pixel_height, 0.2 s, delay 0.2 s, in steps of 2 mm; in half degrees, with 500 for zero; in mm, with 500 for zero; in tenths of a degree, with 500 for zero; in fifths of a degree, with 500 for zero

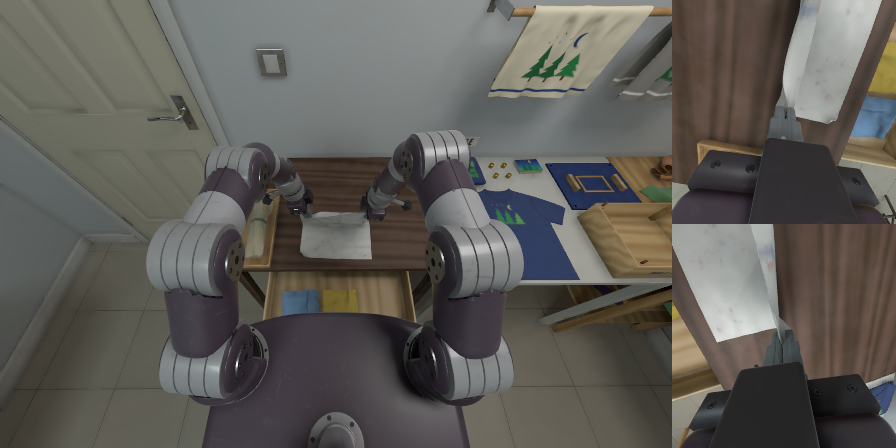R 112 745 514, -10 96 25, 0 -25 97, 5. L -97 746 520, 22 97 8, 0 8 -100, 2. Base. Head 0 57. Camera 1637, 0 84 54, 100 0 0

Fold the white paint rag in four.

R368224439498500500495 L306222439487500500501 B500500500
